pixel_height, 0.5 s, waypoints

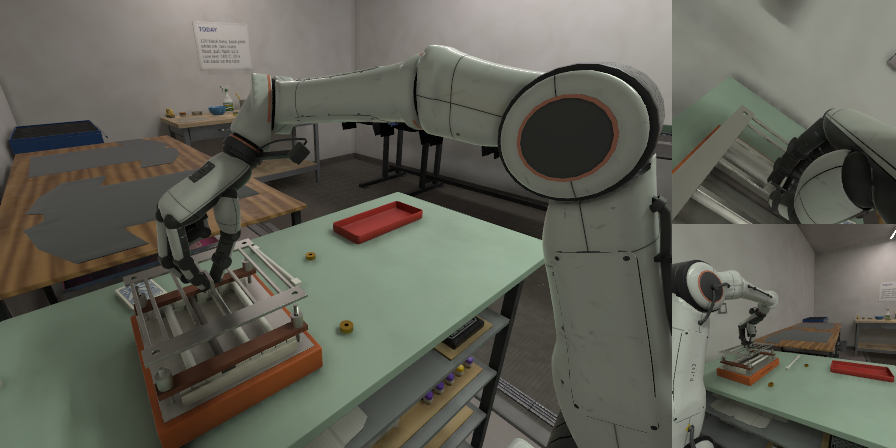R -212 304 468, -5 100 -3, -81 -6 -58, 0, tips 21 57 176, 33 78 178, 8 78 177, -14 59 81, -31 59 73. Base. Camera 468, -1 42 91, 100 2 0

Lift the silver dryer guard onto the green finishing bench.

R239258173500525500501t503528488i497487494m499487493r499502498l500500499 B500500500
